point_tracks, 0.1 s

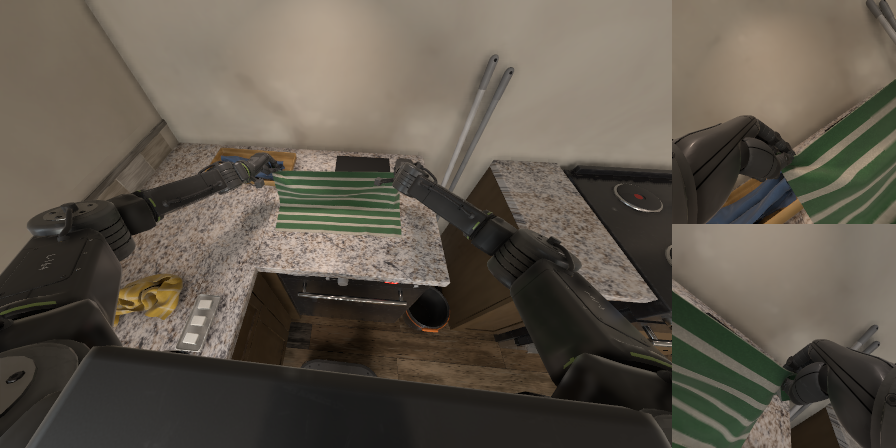R 207 -157 760, 8 27 96, 19 -95 25, 0, tips 9 47 99, 19 41 103, 3 51 106, -10 41 102, -23 43 92. L -207 -181 764, 33 18 92, -18 98 -13, 0, tips 14 -45 101, 20 -48 107, 3 -45 105, -10 -39 102, -23 -41 92. Base. Head 6 54. Camera 1605, 0 -58 -81
0: (403.6, 157.2, 0.645)
1: (395.5, 179.3, 0.758)
2: (396.2, 174.0, 0.763)
3: (0.009, 0.047, 0.099)
4: (0.019, 0.041, 0.103)
5: (0.003, 0.051, 0.106)
6: (-0.010, 0.041, 0.102)
7: (-0.023, 0.043, 0.092)
10: (250.2, 153.4, 0.653)
11: (273.6, 172.7, 0.763)
12: (274.9, 167.2, 0.766)
13: (0.014, -0.045, 0.101)
14: (0.020, -0.048, 0.107)
15: (0.003, -0.045, 0.105)
16: (-0.010, -0.039, 0.102)
17: (-0.023, -0.041, 0.092)
base: (0.000, 0.000, 0.000)
head: (0.100, 0.948)

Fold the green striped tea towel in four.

0: (401.5, 160.5, 0.666)
1: (393.9, 180.2, 0.781)
2: (394.7, 174.9, 0.785)
3: (0.017, 0.066, 0.086)
4: (0.016, 0.027, 0.096)
5: (0.004, 0.038, 0.100)
7: (-0.023, 0.044, 0.092)
10: (253.2, 156.3, 0.675)
11: (275.4, 174.7, 0.785)
12: (276.6, 169.3, 0.788)
13: (0.018, -0.068, 0.085)
14: (0.016, -0.025, 0.096)
15: (0.004, -0.036, 0.101)
